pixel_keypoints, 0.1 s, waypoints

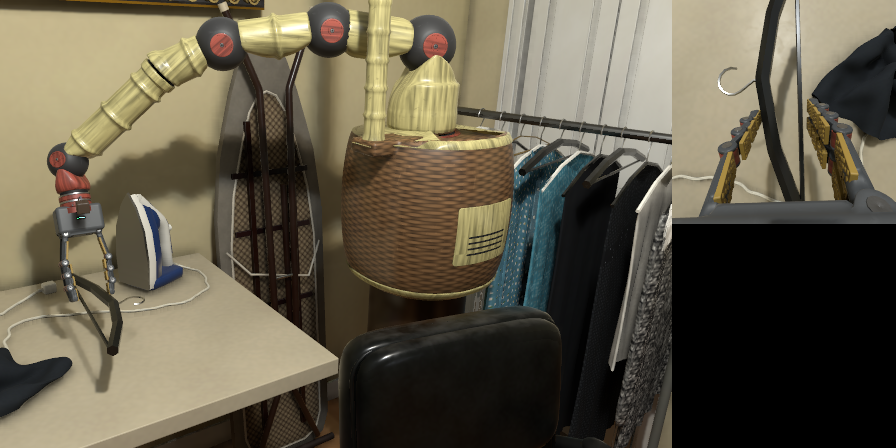R -518 138 1293, 20 98 -5, -82 14 -55, 62. Camera 699, 4 -95 -32

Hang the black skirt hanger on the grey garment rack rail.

R246510500274587497238597501
